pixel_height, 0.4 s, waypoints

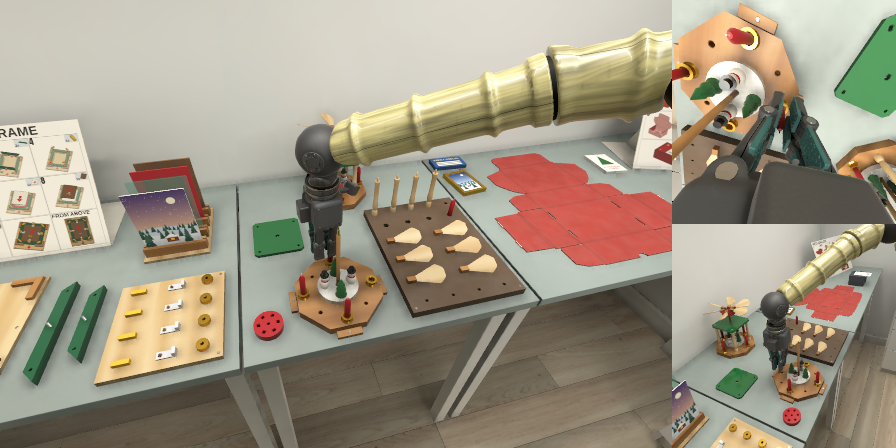R -26 498 496, 0 100 0, -34 0 94, 11. Camera 574, 0 66 75, 100 0 0

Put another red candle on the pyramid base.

R323246077500500500515
